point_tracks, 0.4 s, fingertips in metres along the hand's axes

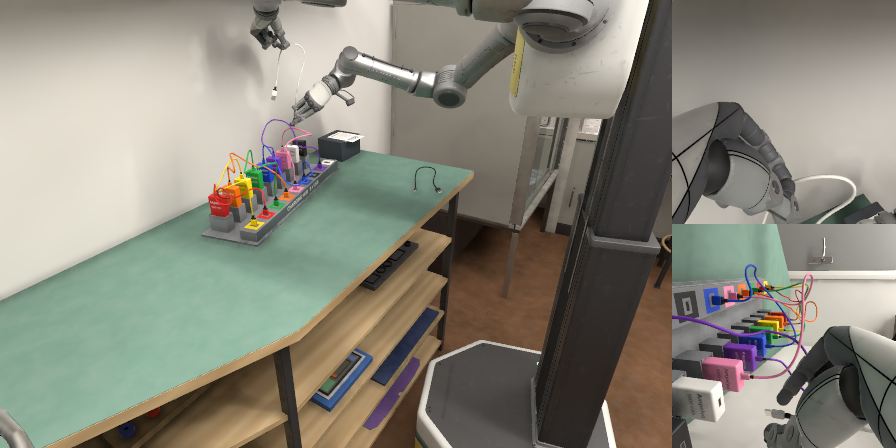R -131 -331 1392, -77 54 34, -12 40 -91, 10, tips 15 32 134, 16 70 136, 7 47 81, -11 44 72. L -157 -514 1265, 42 50 75, 74 29 -61, 0, tips 19 -48 124, 19 -59 125, 7 -48 68, -11 -47 60. Base. Camera 1373, -4 -88 -48
0: (322.7, 96.6, 1.351)
1: (295.2, 119.4, 1.406)
2: (293.3, 121.2, 1.378)
3 thumb: (0.015, 0.032, 0.134)
4 index: (0.016, 0.070, 0.136)
5 middle: (0.007, 0.047, 0.081)
6 ring: (-0.011, 0.044, 0.072)
10: (258.6, 11.7, 1.174)
11: (283.7, 47.6, 1.259)
12: (279.1, 47.3, 1.271)
13 thumb: (0.019, -0.048, 0.124)
14 index: (0.019, -0.059, 0.125)
15 middle: (0.007, -0.048, 0.068)
16 ring: (-0.011, -0.047, 0.060)
base: (0.000, 0.000, 0.000)

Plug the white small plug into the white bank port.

0: (324.5, 97.7, 1.353)
1: (295.5, 118.4, 1.405)
2: (293.5, 120.1, 1.377)
3 thumb: (0.016, 0.031, 0.134)
4 index: (0.017, 0.070, 0.135)
6 ring: (-0.011, 0.043, 0.072)
10: (258.8, 11.6, 1.174)
11: (283.9, 47.4, 1.259)
12: (279.3, 47.1, 1.271)
13 thumb: (0.024, -0.080, 0.102)
14 index: (0.026, -0.029, 0.101)
